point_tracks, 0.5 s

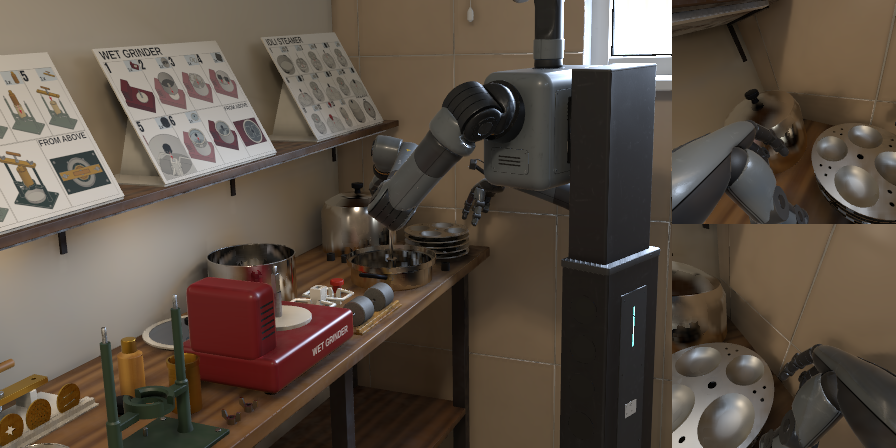R 390 -17 2579, -30 94 15, -6 -17 98, 46, tips 16 4 124, 27 89 125, 6 44 75, -13 40 67. L 165 -42 2479, 35 88 32, 44 14 -89, 45, tips 17 -4 124, 27 -89 125, 6 -43 75, -13 -41 67. Base. Camera 1473, -4 -97 -22
0: (484.2, 177.4, 2.560)
1: (473.0, 219.0, 2.546)
2: (468.3, 215.2, 2.611)
3: (0.016, 0.004, 0.124)
4: (0.027, 0.089, 0.125)
5: (0.006, 0.044, 0.075)
6: (-0.013, 0.040, 0.067)
10: (380.4, 168.6, 2.441)
11: (400.8, 209.4, 2.450)
12: (388.9, 206.3, 2.508)
13: (0.017, -0.004, 0.124)
14: (0.027, -0.089, 0.125)
15: (0.006, -0.043, 0.075)
16: (-0.013, -0.041, 0.067)
base: (0.000, 0.000, 0.000)

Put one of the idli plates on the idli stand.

0: (484.7, 177.6, 2.563)
1: (473.5, 219.3, 2.550)
2: (469.1, 215.3, 2.615)
10: (384.6, 185.2, 2.508)
11: (404.1, 225.1, 2.512)
12: (394.4, 221.4, 2.573)
14: (0.027, -0.088, 0.125)
15: (0.006, -0.044, 0.075)
base: (0.000, 0.000, 0.001)
